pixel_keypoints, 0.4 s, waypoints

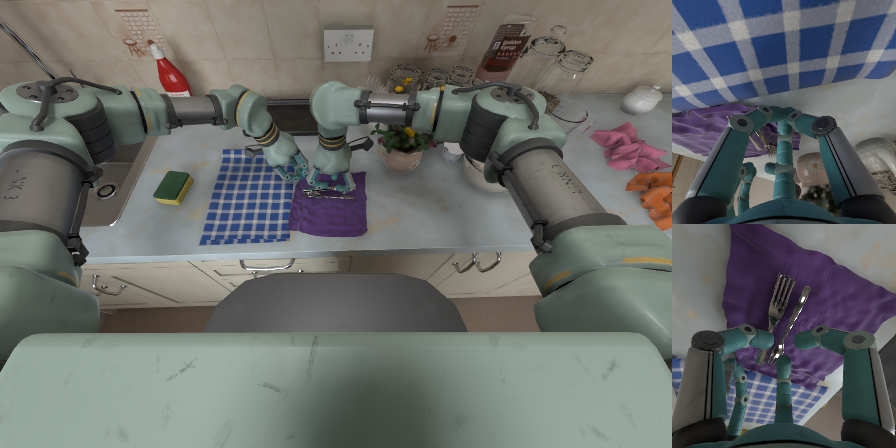R -8 -106 670, 0 50 87, -18 85 -49, 25, tips 0 -21 133, 18 11 133, -18 10 133. L -103 -148 720, 37 40 84, -36 -77 53, 0, tips 0 5 148, 7 -4 147, -6 -2 148. Base. Head 0 60. Camera 1486, 0 -50 -87

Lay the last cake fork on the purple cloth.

R508390477510434476503448485t500501500i500500500m500500500 L440382500460411520468436479t500465472i460524459m542523454 B500500500
